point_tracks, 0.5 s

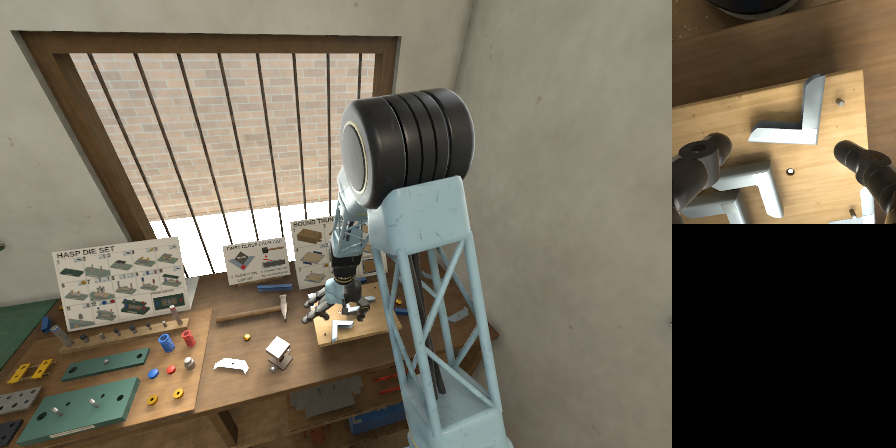R 23 310 873, 0 84 55, -100 -1 2, 90, tips 0 -58 176, 30 123 158, 0 55 178, -30 125 157. Base. Head -12 33. Camera 870, 0 -83 -55
0: (342.3, 290.0, 0.807)
1: (358.0, 314.9, 0.871)
2: (325.6, 314.2, 0.874)
3: (0.000, -0.058, 0.176)
4: (0.030, 0.123, 0.158)
5: (0.000, 0.055, 0.178)
6: (-0.030, 0.125, 0.157)
base: (0.000, 0.000, 0.000)
head: (-0.212, 0.584)

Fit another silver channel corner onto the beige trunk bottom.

0: (342.0, 292.5, 0.827)
1: (357.4, 316.7, 0.891)
2: (325.7, 316.1, 0.894)
4: (0.030, 0.125, 0.157)
5: (0.000, 0.056, 0.178)
